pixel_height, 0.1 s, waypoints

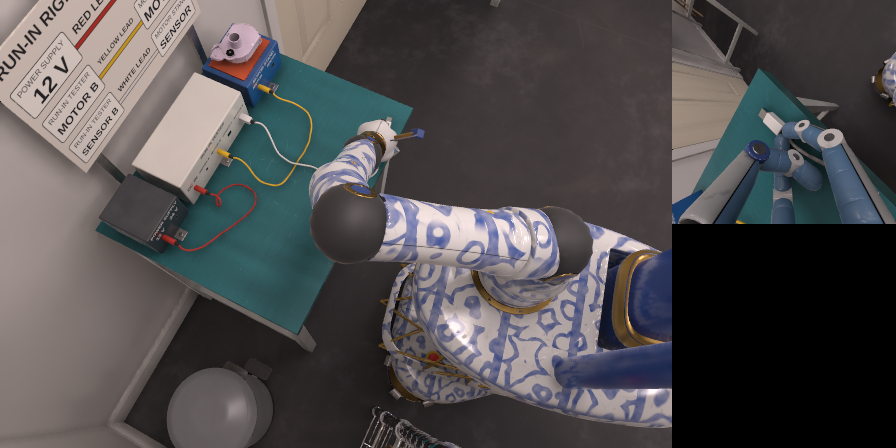R 84 1007 552, 23 77 59, -28 63 -72, 14, tips 0 28 101, 8 2 145, -8 2 145. Base. Camera 1021, -2 95 32, 100 2 0

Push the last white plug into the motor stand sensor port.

R383133013500498500486t500500500i487500494m512500494 B500500500
